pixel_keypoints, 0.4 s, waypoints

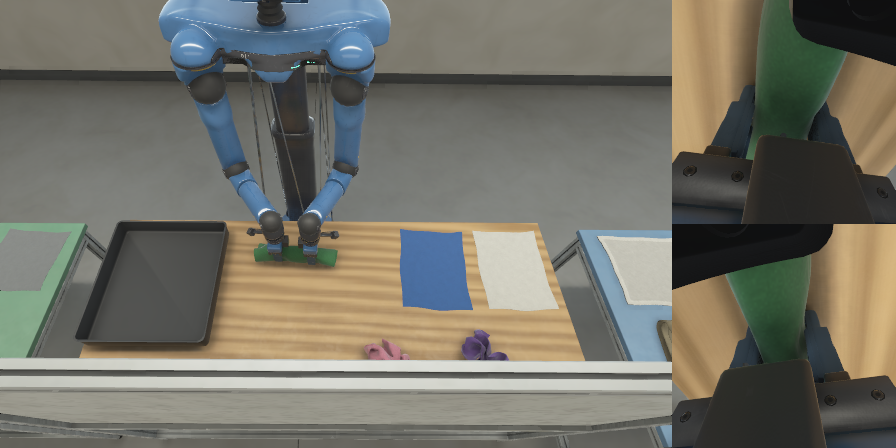R -218 113 1408, -1 54 84, -2 84 -54, 38. L -91 120 1408, -1 53 85, 3 -85 53, 51. Base. Camera 1278, 1 -54 -84

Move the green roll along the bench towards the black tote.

R433524494437540492437555496 L468527494471540492470560496 B500500500
